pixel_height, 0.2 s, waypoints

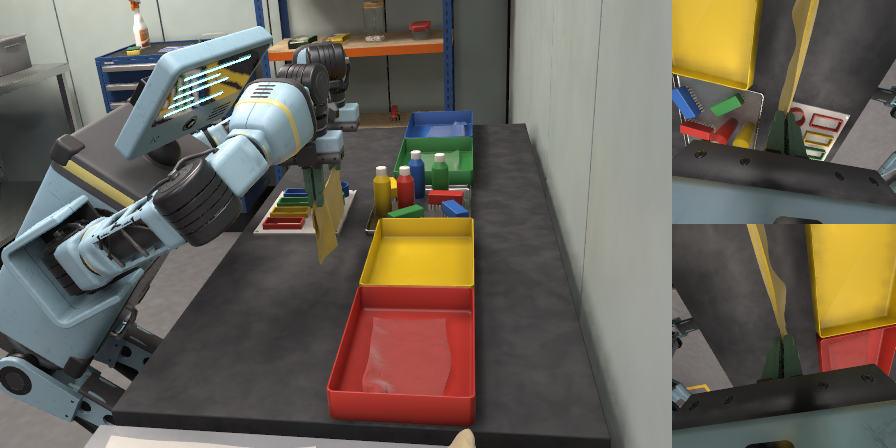R -72 436 1134, 1 100 0, 99 -1 -16, 3. L -38 436 1334, 0 100 1, -99 0 16, 2. Base. Camera 618, -3 39 92, 100 8 0

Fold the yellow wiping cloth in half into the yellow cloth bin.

R315198182500500500503 L334162182500500500498 B499489500
